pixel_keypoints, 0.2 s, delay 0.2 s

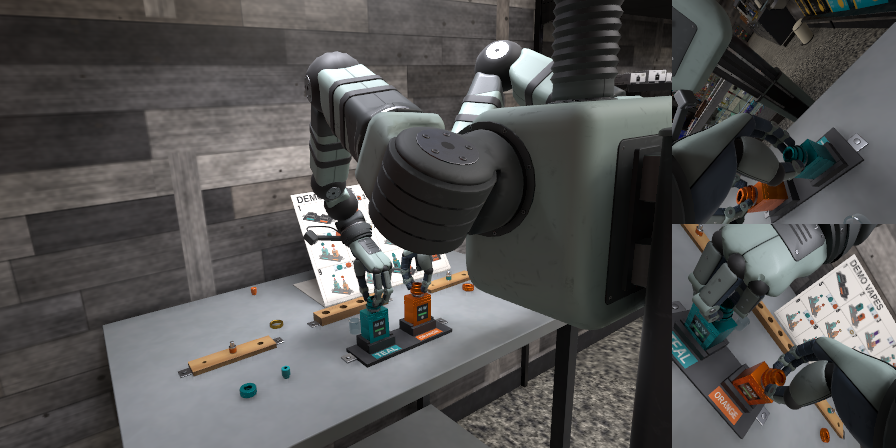R 169 127 887, 6 97 23, -61 -15 78, 19, tips 12 24 104, 20 55 106, 5 56 105, -8 35 47. L 72 145 835, 7 97 23, -60 -14 79, 19, tips 13 -23 104, 20 -54 105, 5 -55 105, -8 -35 47. Base. Camera 451, -7 -97 -24

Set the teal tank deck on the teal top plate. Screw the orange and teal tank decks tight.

R579505498583592504576586494t501511497i499495498m500493497r500500500 L532521500533606495538613505t500491497i499504499m500506498r500500500 B500500500
